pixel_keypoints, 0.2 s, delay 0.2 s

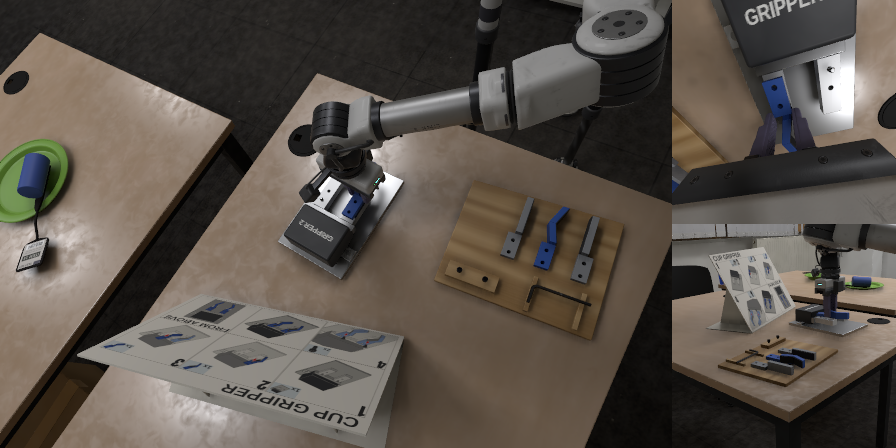R 47 -60 852, 22 35 91, -79 -48 38, 23. Camera 821, -21 -37 -90

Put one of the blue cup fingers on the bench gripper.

R511410506528457511519451501
